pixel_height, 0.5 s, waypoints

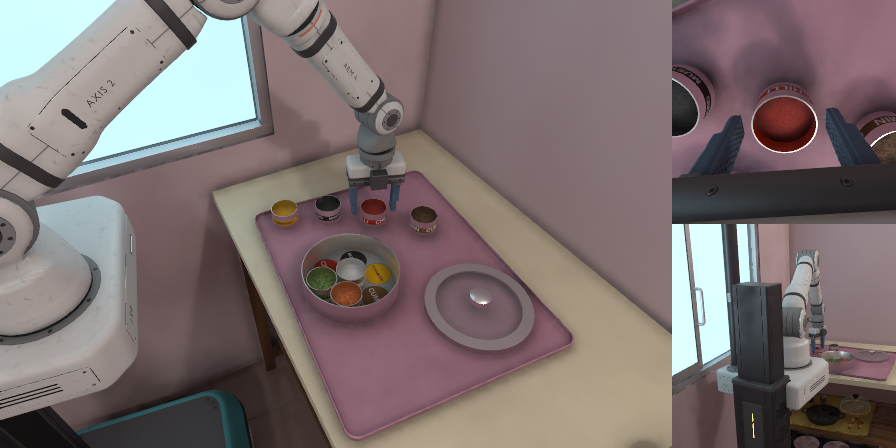R 69 634 734, -1 100 -1, 99 1 12, 72. Base. Camera 680, -1 68 73, 100 2 0

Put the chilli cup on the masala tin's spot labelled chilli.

R373206044500500500478 B500500500
